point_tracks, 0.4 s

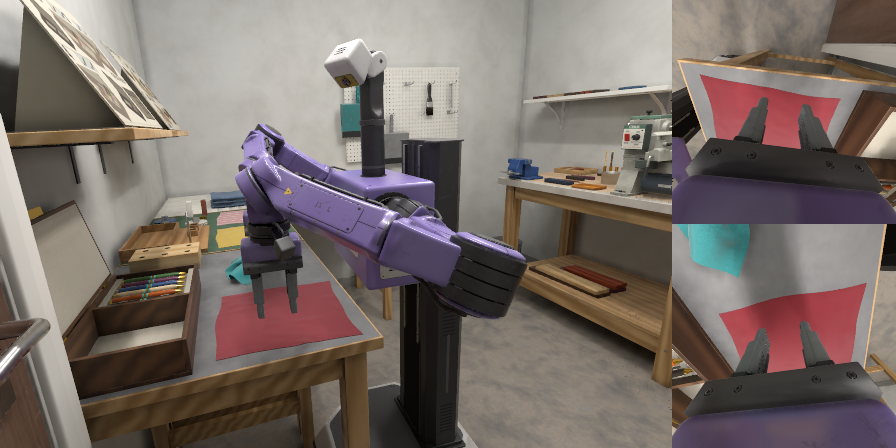R -152 88 845, 5 97 25, 97 -11 21, 44. L -101 142 630, 5 96 26, -97 11 -21, 44. Base. Camera 376, -5 -97 -26
0: (263.7, 210.4, 0.815)
1: (254.9, 262.9, 0.839)
2: (283.0, 259.3, 0.852)
10: (269.3, 238.8, 0.599)
11: (257.2, 308.2, 0.623)
12: (294.7, 302.3, 0.637)
base: (0.000, 0.000, 0.000)

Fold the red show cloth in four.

0: (263.5, 210.5, 0.815)
1: (254.6, 262.9, 0.839)
2: (282.7, 259.3, 0.852)
10: (269.3, 238.8, 0.599)
11: (257.3, 308.2, 0.623)
12: (294.8, 302.3, 0.637)
base: (-0.015, 0.000, 0.000)
